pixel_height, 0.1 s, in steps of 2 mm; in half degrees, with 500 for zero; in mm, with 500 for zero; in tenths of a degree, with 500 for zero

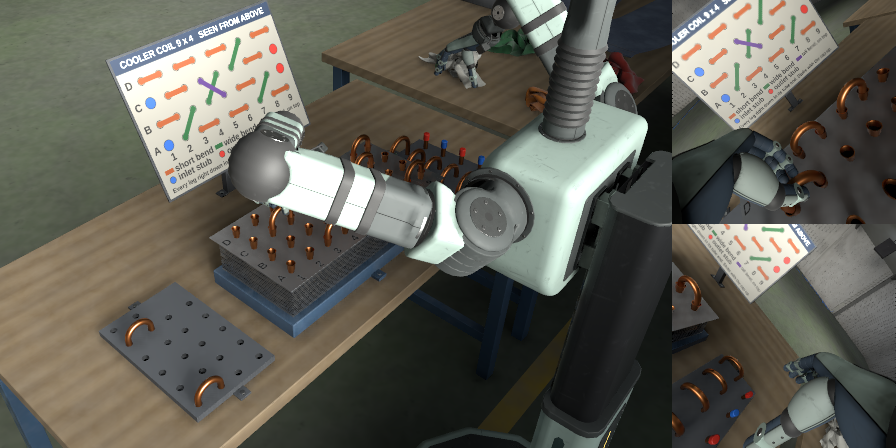R 275 722 1434, -1 100 0, -76 0 65, 81, tips 13 -10 103, 18 89 104, 3 90 105, -11 90 102. L -117 807 1062, 22 97 10, 72 -9 -69, 6, tips 12 -15 106, 17 -34 97, 4 -35 94, -8 -27 57. Base. Camera 1838, 0 63 78, 100 0 0

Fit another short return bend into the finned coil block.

R455076558 L276204516500500500505t500506499i500499501m500500501r500500500 B500500500
